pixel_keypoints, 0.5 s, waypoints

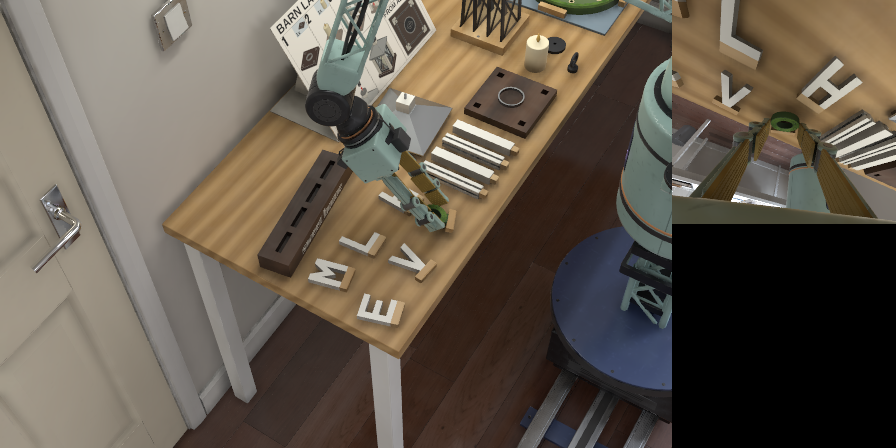R 196 -31 1910, 61 60 52, 20 -75 64, 55. Base. Camera 2334, -7 -61 -79

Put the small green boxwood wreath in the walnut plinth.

R548393469543481480553448480 B500500500
